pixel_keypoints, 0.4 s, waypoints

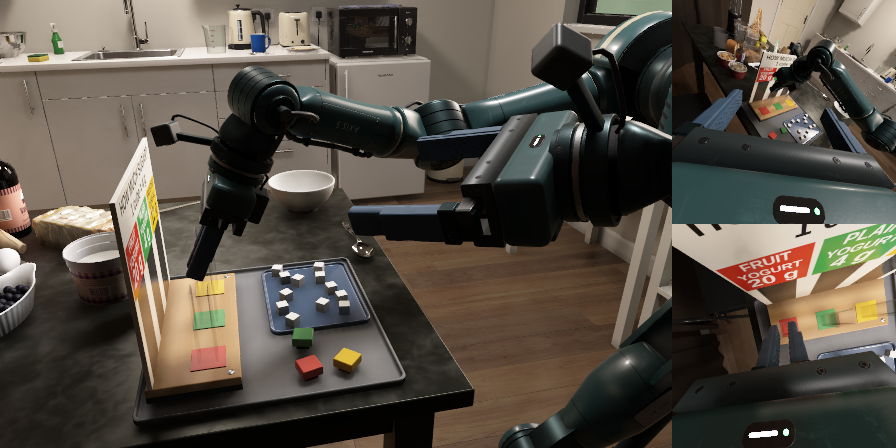R -163 48 619, -42 86 29, -21 -40 89, 13. L 53 -34 414, -80 -1 60, 51 -53 68, 110. Base. Camera 454, -2 -91 -40

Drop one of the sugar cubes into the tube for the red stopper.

R412424531378569518375544530 L725423500
